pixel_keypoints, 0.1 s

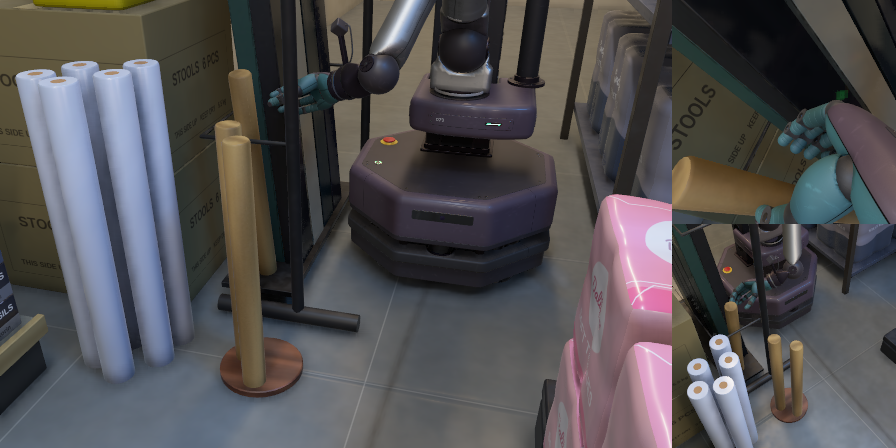R -122 -254 1274, -93 34 9, -2 -31 95, 61, tips 14 9 125, 21 85 126, 4 85 125, -13 86 121, -28 88 110. Camera 873, 0 -88 -47

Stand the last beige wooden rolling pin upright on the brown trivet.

R478272495424312487425306492t500500500i500500500m500500500r500500500l500500500
